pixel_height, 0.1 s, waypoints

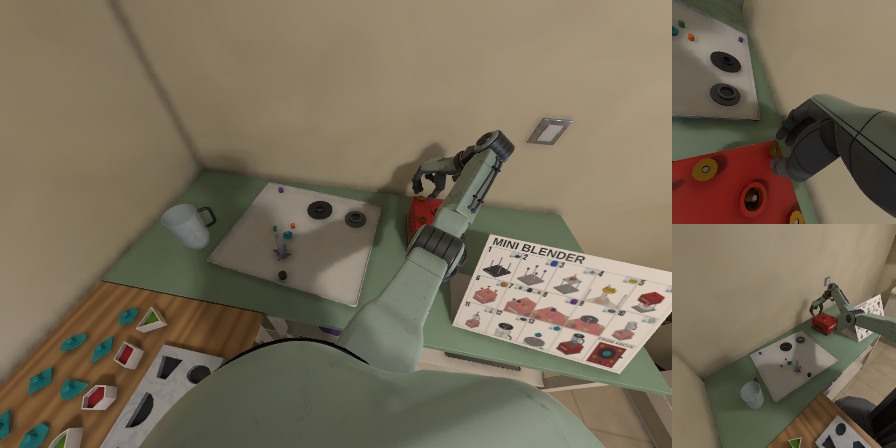R 324 545 620, 0 100 0, -58 0 81, 31, tips 19 31 148, 31 81 150, 8 81 150, -14 48 80. Base. Head -29 49. Camera 713, 0 76 65, 100 0 0

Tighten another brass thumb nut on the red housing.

R423191168500497501501t499500501i500501499m501500500r500500500 B500500500 E501500
